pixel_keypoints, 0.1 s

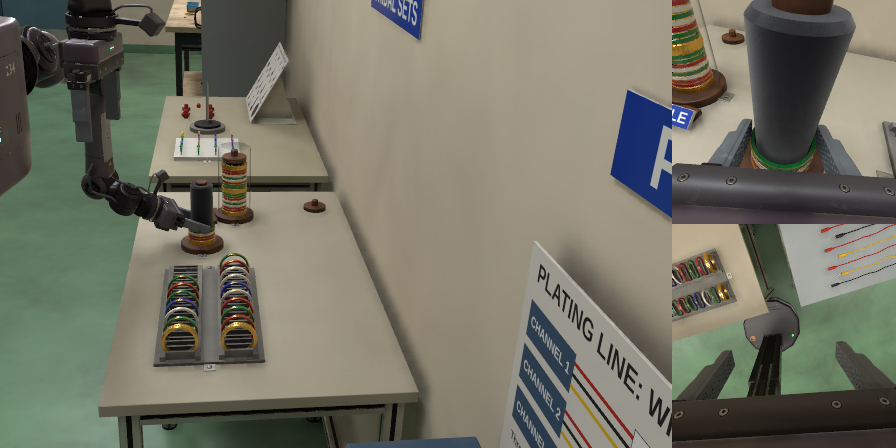R -340 -147 1103, -5 92 39, -6 38 -92, 110. L -355 -2 2019, 81 29 51, 39 38 -84, 68. Base. Camera 858, 5 -92 -39

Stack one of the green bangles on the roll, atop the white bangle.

R258220500279330500248365500 L323478500370510497360487504 B500500500
